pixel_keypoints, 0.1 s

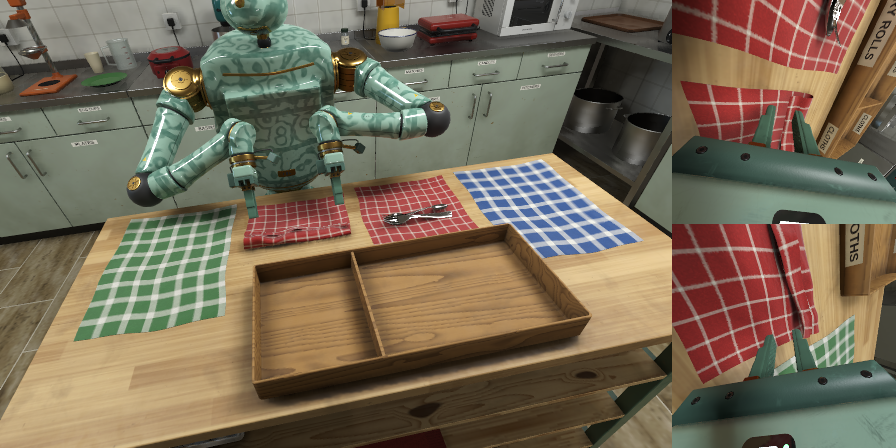R -219 -27 936, 18 98 5, 10 4 -99, 24. L 8 -65 959, 16 98 6, 10 5 -99, 25. Base. Camera 606, -6 -77 -63

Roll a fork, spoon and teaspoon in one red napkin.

R407410494417475512415478504 L495392494502459504500456511 B500500500
